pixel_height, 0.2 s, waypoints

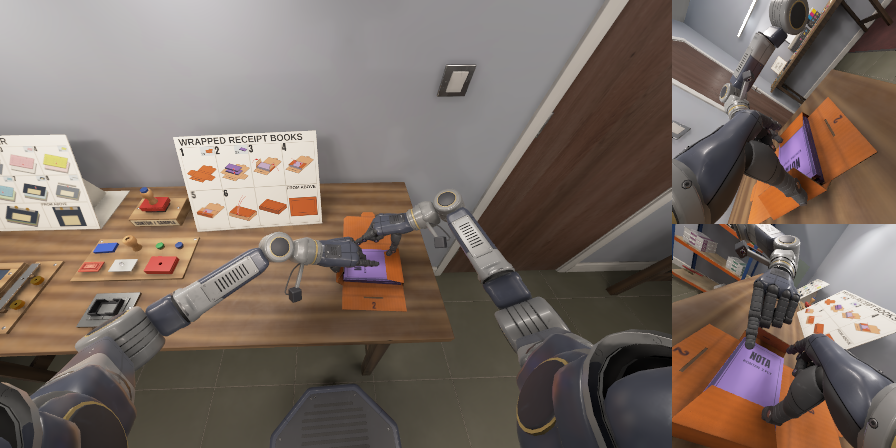R 110 597 407, -33 94 -7, -94 -32 8, 64, tips 16 -5 123, 15 104 124, 6 44 74, -10 40 66, -22 40 59. L 55 589 339, 41 88 26, -91 41 6, 72, tips 15 13 122, 15 -104 124, 6 -44 74, -10 -40 66, -22 -39 60. Base. Head -4 50. Camera 651, 0 77 64, 100 0 0

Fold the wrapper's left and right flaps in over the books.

R372248049499500502503t502497499i500502499m500500500r500500499l500500500 L359266065500500500499t500499501i500499500m500500500r500500499l500500500
